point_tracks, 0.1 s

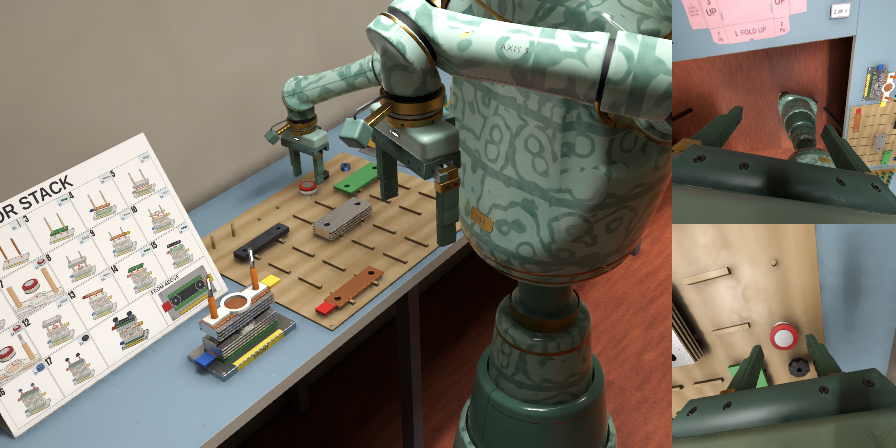R -66 -116 2084, 8 84 54, -76 -30 58, 59. L 93 -16 1013, 8 84 54, -47 -45 76, 110. Base. Camera 1068, -8 -84 -54
0: (302.2, 128.5, 2.019)
1: (319.7, 178.4, 2.061)
2: (295.1, 169.3, 2.107)
10: (412.2, 114.9, 0.948)
11: (386.2, 185.7, 1.062)
12: (447.9, 235.0, 0.963)
base: (0.000, 0.000, 0.000)

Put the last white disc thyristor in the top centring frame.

0: (302.4, 135.5, 2.029)
1: (319.1, 184.9, 2.073)
2: (296.0, 176.0, 2.116)
10: (411.9, 115.1, 0.948)
11: (386.0, 185.9, 1.062)
12: (447.6, 235.1, 0.964)
